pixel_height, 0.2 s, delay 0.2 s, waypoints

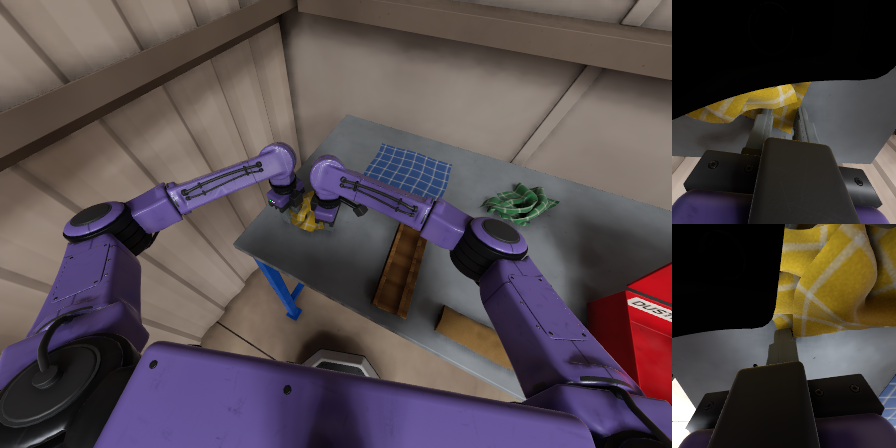R -18 586 388, 0 100 0, 28 0 96, 0. L -135 587 431, 0 100 -1, -57 -1 -82, 29. Base. Head 9 56. Camera 600, 0 83 56, 100 0 0

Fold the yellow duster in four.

R329226011499500500501 L291213012500500500497 B500500499 E500499
